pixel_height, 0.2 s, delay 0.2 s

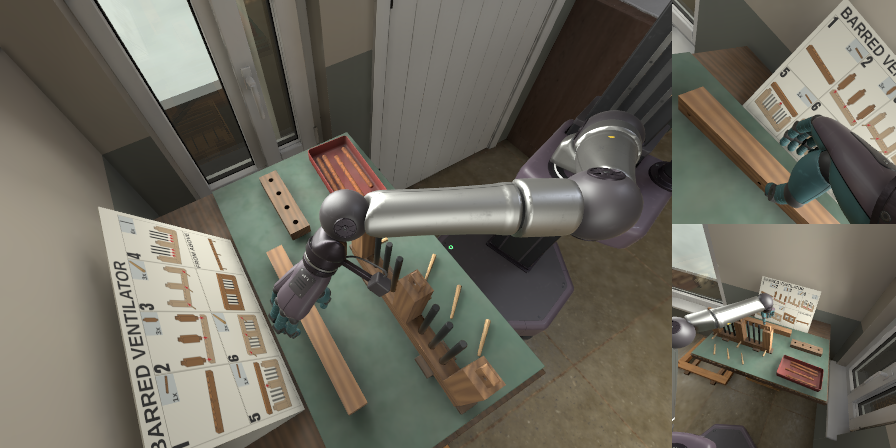R -88 613 179, -1 100 0, -74 -1 -67, 55, tips 15 12 125, 21 82 125, 4 82 125, -12 83 122, -28 85 109. Base. Camera 707, -5 85 53, 100 6 0

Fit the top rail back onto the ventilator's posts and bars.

R311321049500499500501t500500500i500499500m500499500r500500500 B500500500
